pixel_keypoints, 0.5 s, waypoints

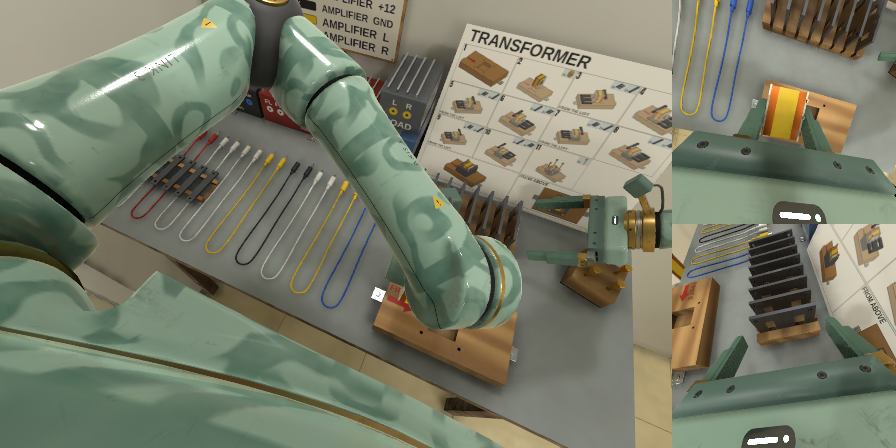R 382 9 586, -73 0 68, 42 -79 45, 110. L 133 76 464, 15 14 98, 93 32 -19, 46. Base. Head 25 60. Camera 576, 0 -51 -86

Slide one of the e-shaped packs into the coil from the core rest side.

R788507498 L645642509642634506604611505 B500500500 E501500
